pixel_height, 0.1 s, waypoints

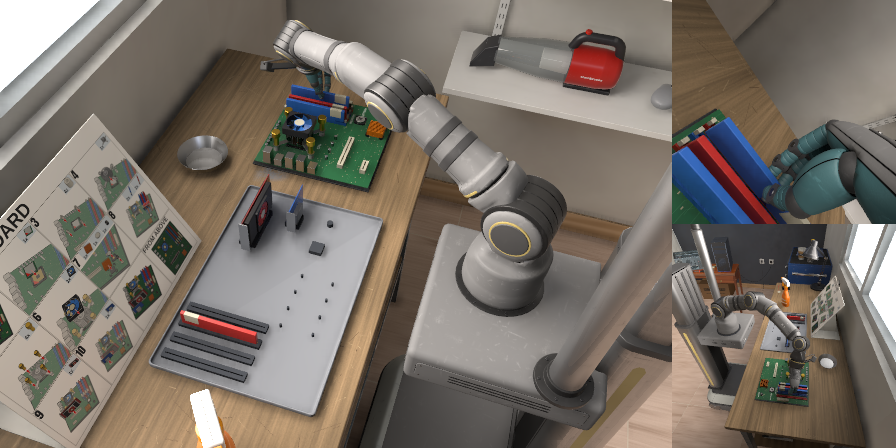R -2 861 1124, 18 98 -5, 30 -1 95, 3, tips 13 31 104, 20 46 105, 6 47 105. Base. Camera 926, 2 76 65, 100 -3 0

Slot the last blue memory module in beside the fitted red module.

R321094056500500500497t501511497i499496499m500495498 B500500500
